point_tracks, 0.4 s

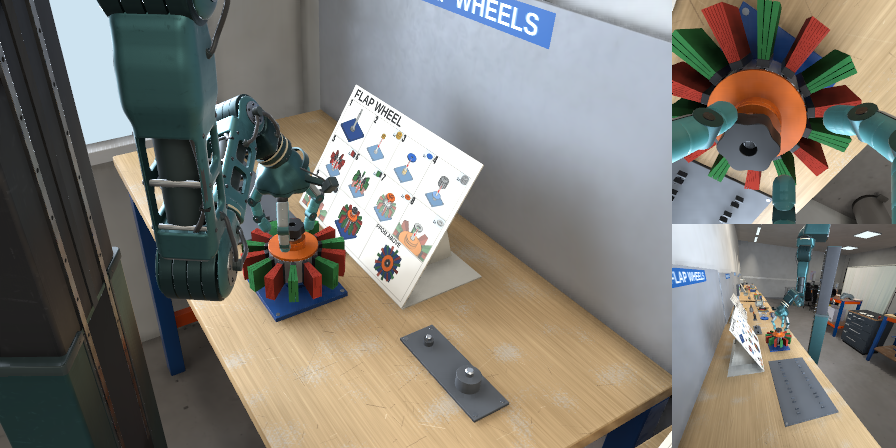R -89 12 1087, 0 82 57, -84 31 -44, 67, tips 0 -46 153, 35 20 152, -35 20 153. Base. Camera 765, 0 -83 -56
0: (281.2, 170.8, 1.019)
1: (305.9, 222.1, 1.107)
2: (262.6, 237.4, 1.068)
3: (0.000, -0.046, 0.153)
4: (0.035, 0.020, 0.152)
5: (-0.035, 0.020, 0.153)
base: (0.000, 0.000, 0.000)

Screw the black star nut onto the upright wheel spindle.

0: (276.8, 175.2, 1.008)
1: (297.7, 228.8, 1.091)
2: (262.2, 240.9, 1.060)
3: (0.000, -0.027, 0.149)
5: (-0.036, 0.020, 0.152)
